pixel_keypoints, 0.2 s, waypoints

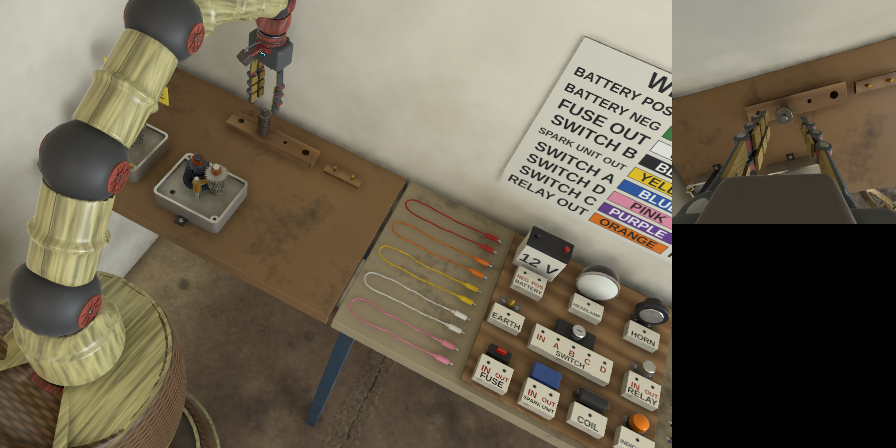R -168 -303 1451, -16 57 81, 77 58 -25, 48. Base. Camera 1169, 16 -56 -81

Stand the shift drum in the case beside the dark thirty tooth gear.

R433255503 B500500500
